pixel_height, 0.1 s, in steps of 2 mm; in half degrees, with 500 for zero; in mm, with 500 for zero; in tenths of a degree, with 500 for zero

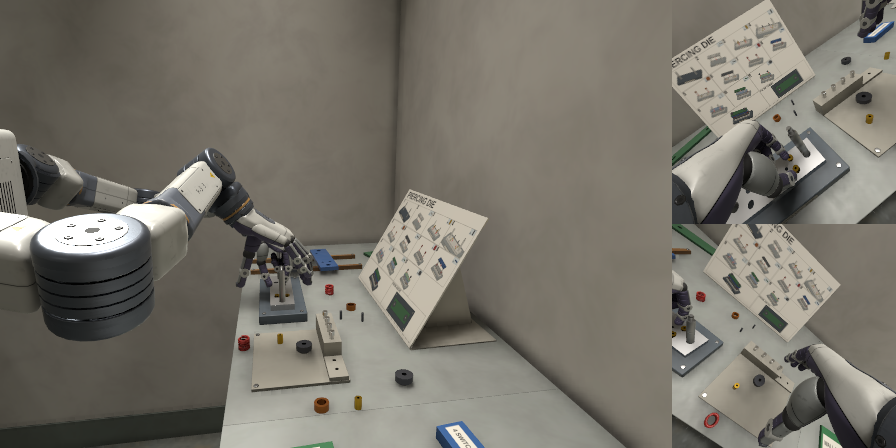R -116 266 732, 0 100 0, 97 0 25, 96, tips 15 -12 123, 21 106 124, 4 106 125, -13 107 122, -28 104 102. L -145 355 958, 4 98 -19, -100 4 0, 8, tips 15 -31 125, 15 -64 126, 7 -44 74, -10 -40 65, -21 -39 59. Base. Camera 1209, 0 22 98, 100 0 0

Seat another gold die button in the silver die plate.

R273278471t500500500i500500500r500500500 L275285421500500500494t500495500i501505500m500500501r500500502l500500500 B500500500
